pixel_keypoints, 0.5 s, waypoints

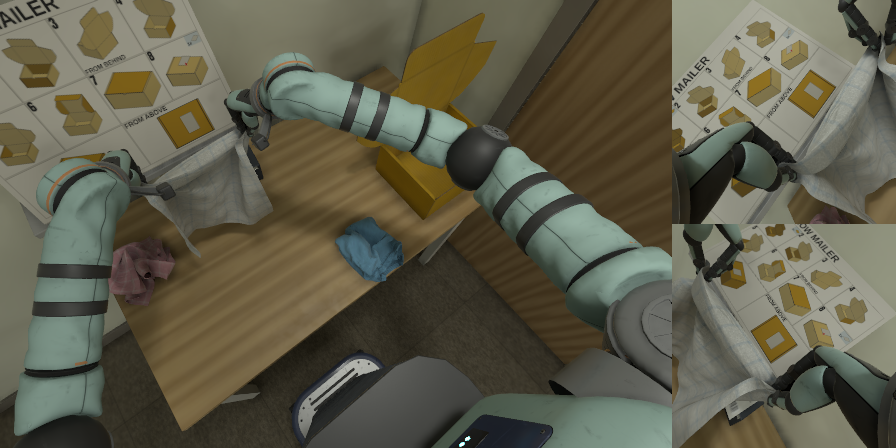R -173 -182 667, -14 34 93, -81 -58 9, 0, tips 13 30 105, 18 41 105, 4 43 107. L -343 -69 611, -9 30 95, 41 88 -24, 0, tips 10 -33 104, 18 -39 105, 3 -42 105. Base. Camera 897, 3 -42 -91

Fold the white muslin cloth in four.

R402290500414361500405353500t506541474i497472483m501484490 L267388496t508463476i496525483m501513492 B500500500
